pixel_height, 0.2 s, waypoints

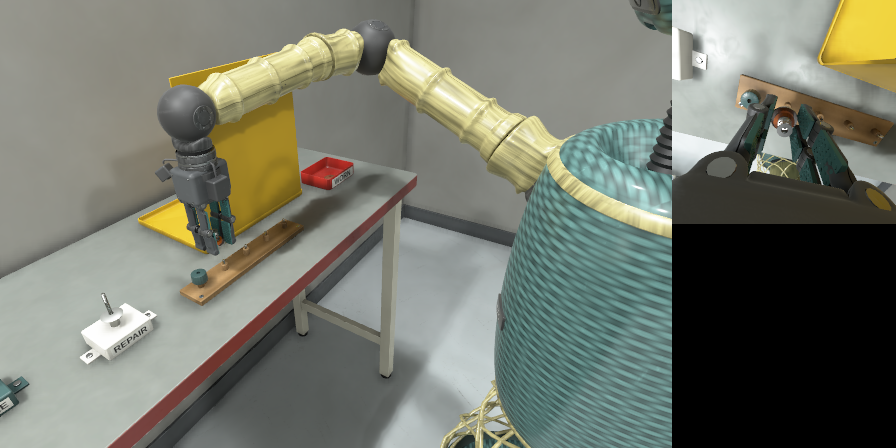R -240 412 642, 0 100 0, 54 0 84, 29. Base. Camera 502, -2 52 85, 100 4 0

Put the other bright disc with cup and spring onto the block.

R197233113500500500483 B500500500
